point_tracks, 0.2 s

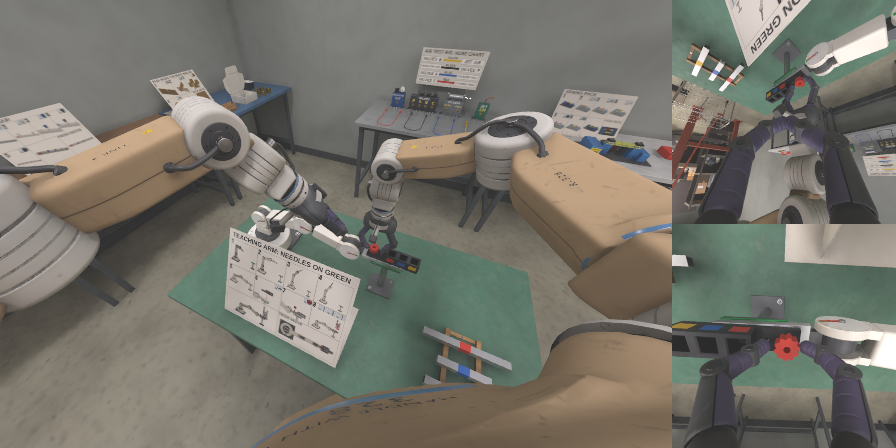R 123 74 700, 1 69 72, -91 -29 29, 34, tips 0 -25 145, 0 26 147. L 12 7 500, 55 40 73, -40 -64 66, 0, tips 0 8 146, 0 -1 145. Base. Camera 761, 0 -70 -72
0: (379.3, 219.6, 0.614)
1: (382.6, 249.4, 0.692)
2: (366.1, 243.9, 0.708)
3: (0.000, -0.025, 0.145)
4: (0.000, 0.026, 0.147)
10: (305.6, 200.9, 0.413)
11: (338.6, 223.4, 0.507)
12: (342.4, 229.2, 0.494)
13: (0.000, 0.008, 0.146)
14: (0.000, -0.001, 0.145)
base: (0.000, 0.000, 0.000)

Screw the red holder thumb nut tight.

0: (379.6, 219.6, 0.613)
1: (382.7, 246.1, 0.701)
2: (365.9, 247.0, 0.699)
4: (0.000, 0.025, 0.146)
10: (305.4, 201.0, 0.413)
11: (338.5, 223.5, 0.507)
12: (342.3, 229.3, 0.494)
13: (0.000, -0.021, 0.127)
14: (0.000, 0.036, 0.115)
